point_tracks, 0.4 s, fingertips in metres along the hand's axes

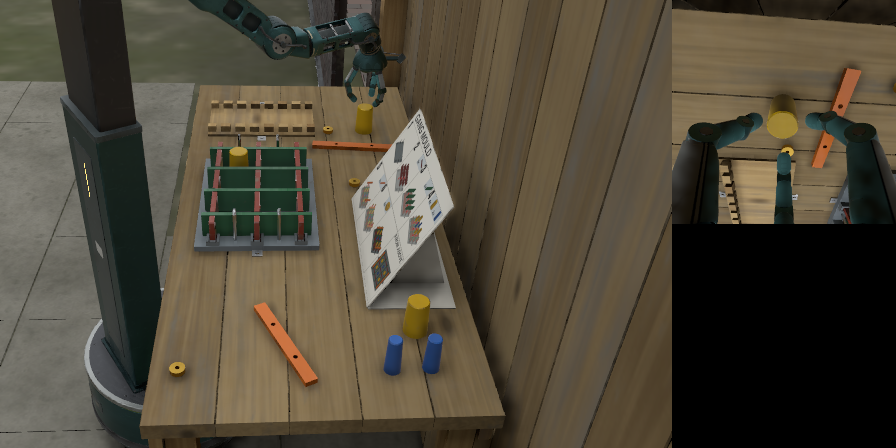R 91 -371 2160, -5 81 58, -38 52 -77, 58, tips 0 -37 153, 32 19 152, -32 19 152. Base. Camera 1054, 5 -81 -58
0: (369.4, 57.5, 2.090)
1: (370.7, 91.1, 2.190)
2: (361.5, 101.4, 2.130)
3 thumb: (0.000, -0.037, 0.153)
4 index: (0.032, 0.019, 0.152)
5 middle: (-0.032, 0.019, 0.152)
base: (0.000, 0.000, 0.000)

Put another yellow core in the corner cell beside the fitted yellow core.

0: (368.4, 58.9, 2.093)
1: (370.0, 92.2, 2.193)
2: (360.7, 102.7, 2.133)
3 thumb: (0.000, -0.038, 0.153)
5 middle: (-0.033, 0.018, 0.152)
